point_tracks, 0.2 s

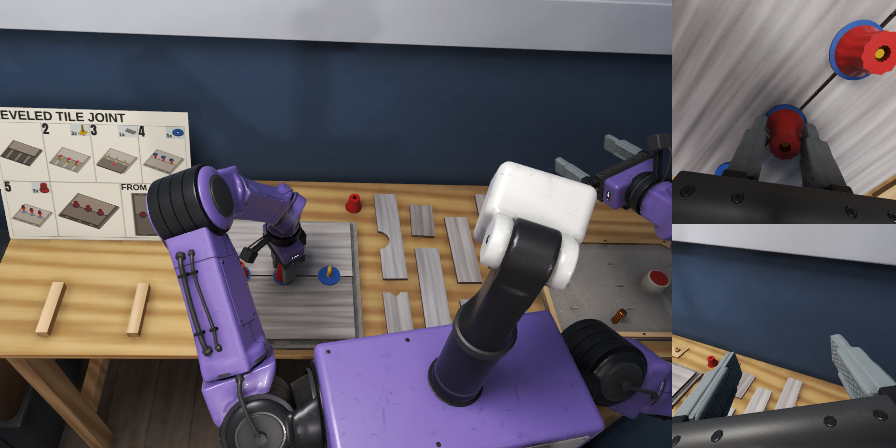R 448 -123 973, -35 -53 77, 90 -41 13, 94. L -113 100 1192, -6 63 78, -53 -68 51, 36. Base. Camera 1048, 6 -62 -78
0: (638.1, 186.6, 0.880)
1: (558.6, 167.0, 0.965)
2: (612.5, 142.0, 0.980)
10: (282.4, 235.0, 1.099)
11: (277.2, 259.3, 1.206)
12: (289.5, 277.9, 1.178)
base: (0.000, 0.000, 0.000)

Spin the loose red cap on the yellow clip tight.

0: (638.1, 186.7, 0.880)
1: (558.5, 167.0, 0.965)
2: (612.4, 142.0, 0.980)
10: (282.2, 235.0, 1.099)
11: (273.9, 262.0, 1.202)
12: (292.7, 275.0, 1.183)
